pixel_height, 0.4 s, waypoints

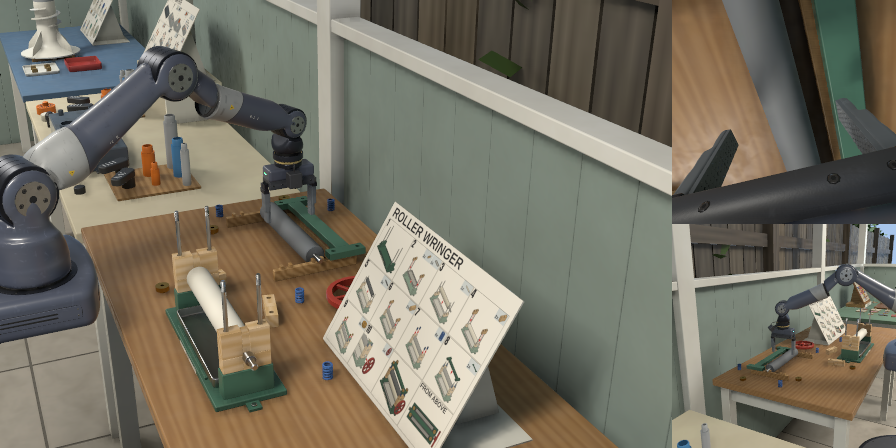R -115 816 1909, 0 100 0, 90 0 43, 100. Base. Camera 898, 0 41 91, 100 1 0

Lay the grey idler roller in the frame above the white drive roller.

R290232030501501500462 B500500500
